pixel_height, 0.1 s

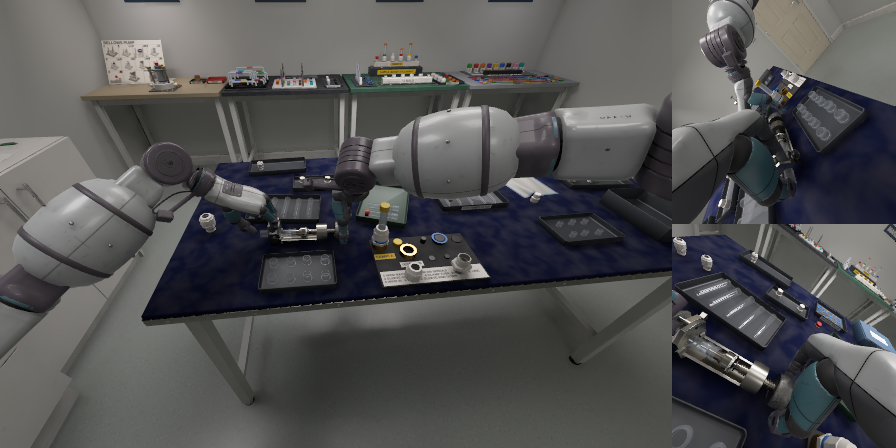R 19 476 541, 1 99 -15, -3 15 99, 37, tips 22 18 153, 21 96 155, 9 54 83. L -196 447 514, 11 95 27, -99 13 -3, 17, tips 21 -32 153, 23 -85 154, 9 -55 93. Base. Head -1 40. Camera 506, 0 64 77, 100 0 0

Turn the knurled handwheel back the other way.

R342229027470500499498t500501500i500500499m500500508 L261233039498500504497t500501500i502504501m500500500 B500500500 E499500
